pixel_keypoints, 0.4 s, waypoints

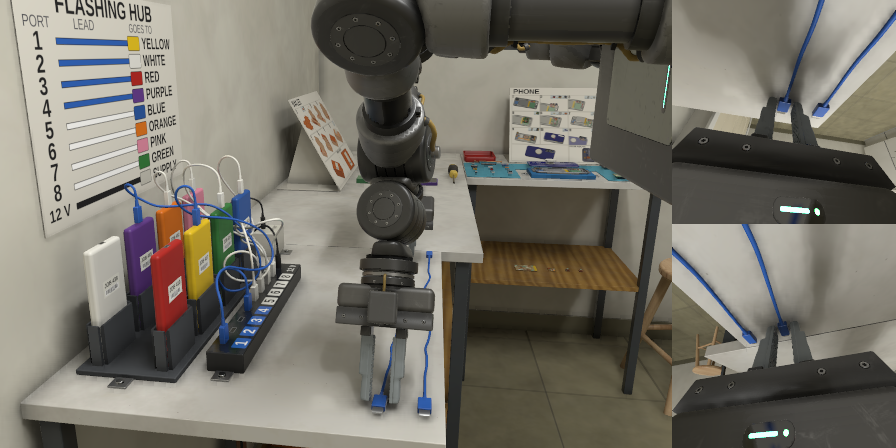R 136 50 1193, 7 75 65, -99 -4 15, 19. L 52 194 692, -8 99 -15, 98 5 -20, 22. Base. Camera 394, 0 -96 -28

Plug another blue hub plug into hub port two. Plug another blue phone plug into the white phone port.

R567467500571536501561536498 L550595499552749503535747496 B500500500
